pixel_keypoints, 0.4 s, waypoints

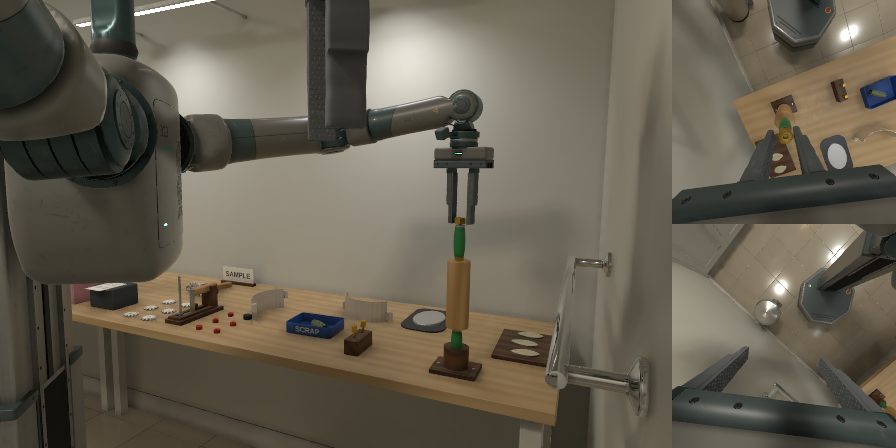R -3 -79 369, 0 99 11, -14 -11 98, 128. L 295 -13 1143, 0 99 12, -77 -8 63, 34. Base. Camera 491, 0 -99 -11

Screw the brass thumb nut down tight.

R495117501 L625414501613490478632490524 B500500500
